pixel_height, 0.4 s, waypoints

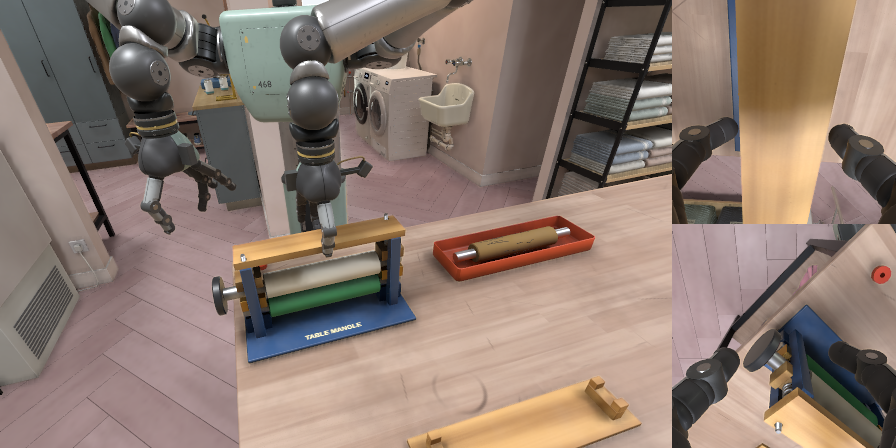R -285 294 546, 0 100 1, 42 -1 91, 60, tips 0 -40 145, 23 101 131, 0 38 146, -23 102 129. L -44 347 535, -1 100 0, 27 0 -96, 61, tips 0 40 144, 23 -81 144, 0 -39 146, -23 -81 143. Base. Camera 544, -3 52 86, 100 5 0

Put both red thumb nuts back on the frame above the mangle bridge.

R186212249500500500496t500503500i500502498m500497500r500500500 L321234198500500500511t500506500i500479487m500495500r500480487 B500500500
